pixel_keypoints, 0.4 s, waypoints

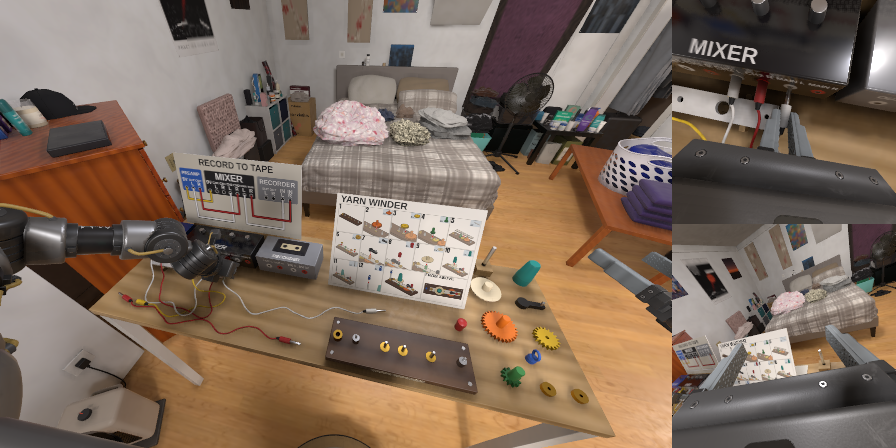R 472 57 373, -11 -60 79, 98 7 19, 110. L -348 149 760, -3 31 95, 97 25 -6, 12. Base. Camera 1438, 0 -75 -66

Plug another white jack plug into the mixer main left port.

R882659500760549500819554500 L378555512398563511392561510 B500500500
